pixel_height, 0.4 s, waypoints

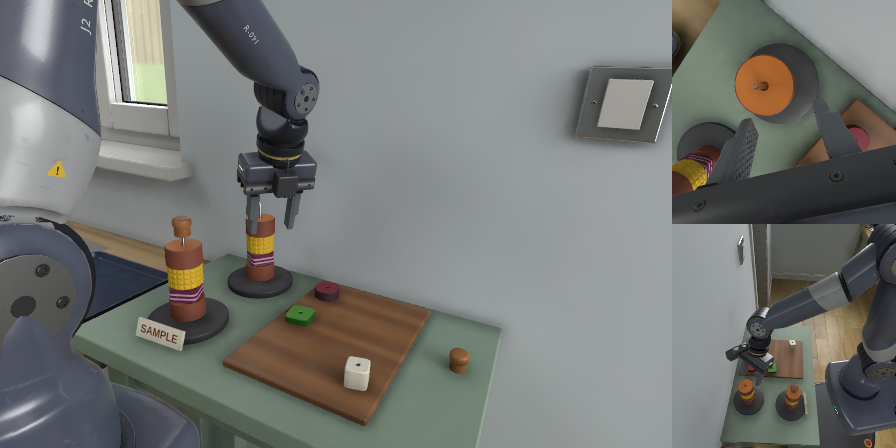R -97 220 644, -14 95 27, 88 -1 47, 53. Camera 347, 2 32 95, 100 -5 0

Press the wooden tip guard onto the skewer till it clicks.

R335249116499551500495
